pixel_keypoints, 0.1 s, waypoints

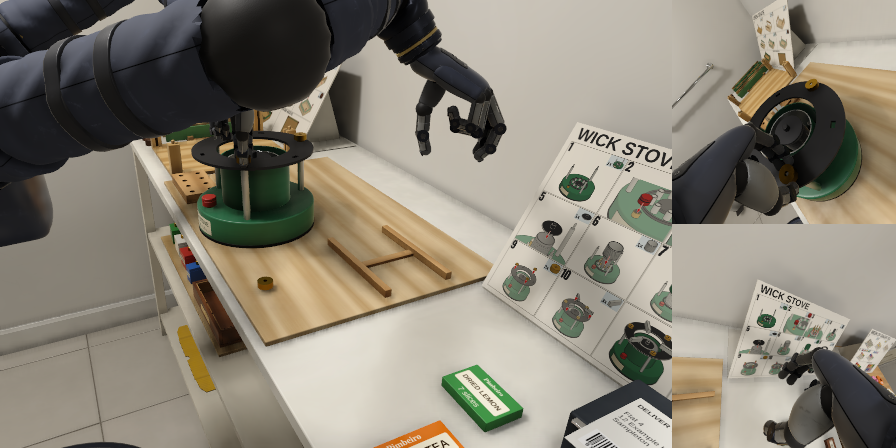R 158 -104 722, -2 90 44, 99 7 -11, 56, tips 15 11 124, 24 82 125, 6 82 126, -10 40 66, -21 39 60. L -160 -118 921, 0 90 44, 16 44 -88, 21, tips 15 -29 124, 24 -64 125, 6 -65 125, -10 -41 66, -22 -39 59. Base. Camera 479, 2 -90 -43

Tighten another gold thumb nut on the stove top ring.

R626248500587382500643387499t500500500i500500500m500500500l500500500 L402293501404401509410394492t501488497i499506499m500505498r500500497l501500497 B500500500
